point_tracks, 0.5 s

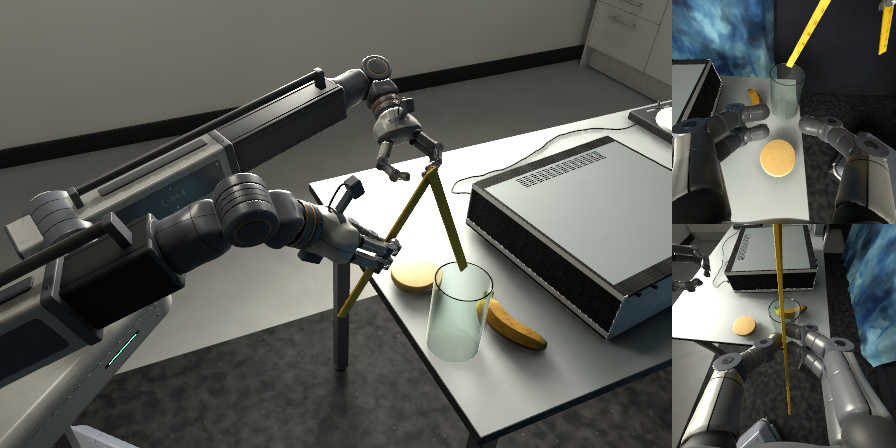R 68 33 826, 70 20 69, 51 53 -68, 0, tips 0 -8 145, 12 8 146, -12 8 146. L 156 -87 1088, 33 87 -36, -93 22 -30, 28, tips 0 23 129, 12 -22 131, -12 -22 130. Camera 855, 0 -79 -62
0: (322.2, 229.9, 0.744)
1: (378.1, 241.8, 0.833)
2: (386.1, 249.6, 0.820)
3: (0.000, -0.008, 0.145)
4: (0.012, 0.008, 0.146)
5: (-0.012, 0.008, 0.146)
10: (394.4, 125.4, 1.132)
11: (406.1, 179.5, 1.081)
12: (428.8, 174.4, 1.095)
13: (0.000, 0.023, 0.129)
14: (0.012, -0.022, 0.131)
15: (-0.012, -0.022, 0.130)

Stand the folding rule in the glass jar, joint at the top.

0: (327.2, 262.2, 0.794)
1: (381.6, 271.7, 0.880)
2: (388.7, 279.5, 0.866)
3: (0.000, 0.003, 0.140)
4: (0.012, -0.002, 0.142)
5: (-0.012, 0.000, 0.143)
10: (394.4, 125.4, 1.132)
11: (406.1, 179.5, 1.081)
12: (428.8, 174.3, 1.095)
13: (0.000, 0.023, 0.130)
14: (0.012, -0.022, 0.130)
